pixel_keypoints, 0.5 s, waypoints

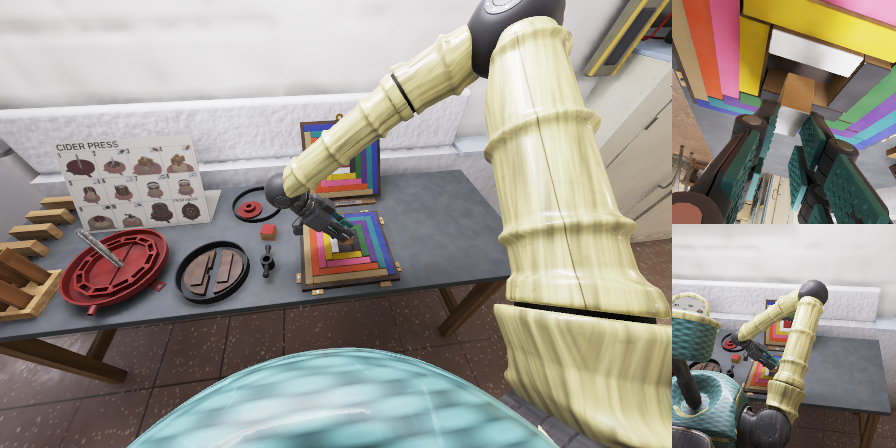R 25 21 713, 66 44 61, -13 -73 67, 21. Base. Camera 1347, 0 -68 -73

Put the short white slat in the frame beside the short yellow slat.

R479482501508516504506505496 B500500500
